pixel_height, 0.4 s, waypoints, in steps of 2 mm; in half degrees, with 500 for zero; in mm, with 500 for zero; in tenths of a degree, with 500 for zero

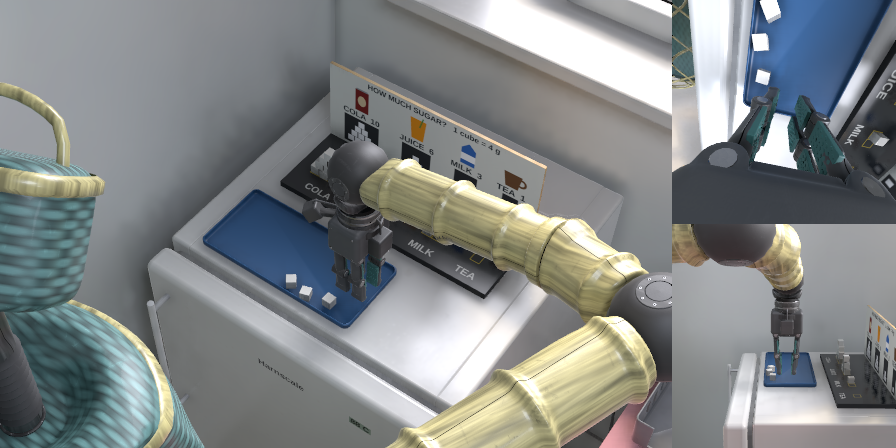R 29 1331 1033, 1 100 0, 62 -1 79, 24. Base. Camera 2236, 0 76 65, 100 0 0

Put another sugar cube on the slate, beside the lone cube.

R339292450499501501500 B500500500
